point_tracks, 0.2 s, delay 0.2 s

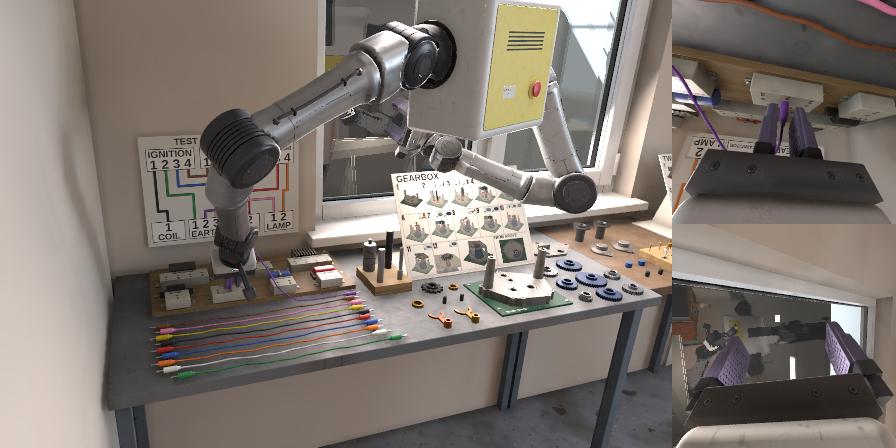R 159 -289 1436, -73 -63 26, 12 -49 -86, 94. L -252 133 1285, -21 60 77, -94 10 -34, 17. Base. Camera 1411, 3 -94 -35
0: (429.0, 141.8, 1.405)
1: (389.9, 129.2, 1.485)
2: (398.9, 101.0, 1.386)
10: (233.7, 250.2, 1.193)
11: (222.5, 279.2, 1.279)
12: (238.0, 277.1, 1.292)
base: (0.000, 0.000, 0.000)

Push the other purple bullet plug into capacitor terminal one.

0: (428.9, 141.9, 1.405)
1: (389.8, 129.2, 1.485)
2: (398.8, 101.0, 1.386)
10: (248.6, 212.5, 1.189)
11: (235.2, 253.1, 1.253)
12: (248.6, 250.2, 1.271)
